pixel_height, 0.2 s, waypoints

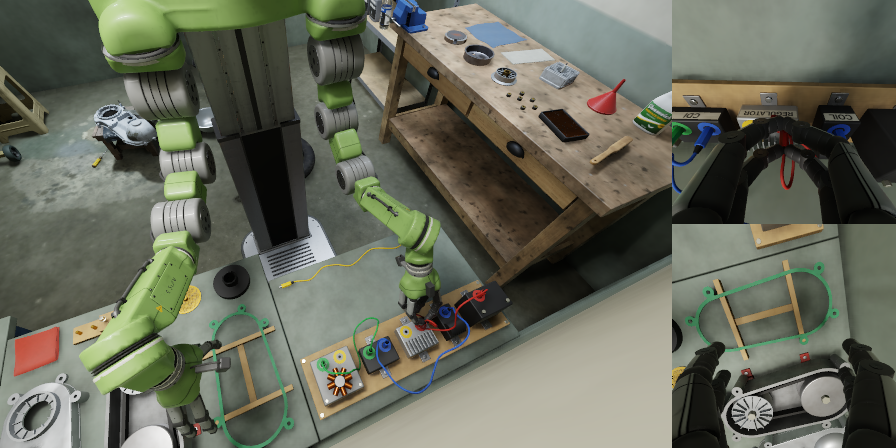R -236 669 64, 8 100 -5, 17 -6 -98, 126, tips 18 -74 147, 18 74 147, -18 74 147, -18 -74 147. L 236 755 234, 18 89 -42, 92 0 39, 0, tips 18 3 145, 18 -5 146, -18 -8 146, -18 9 146. Base. Camera 830, 2 83 56, 100 -3 0

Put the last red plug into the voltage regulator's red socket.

R204385160500500500500 L417314058504500501500t500466473i500547456m500549456r500449454 B500500500
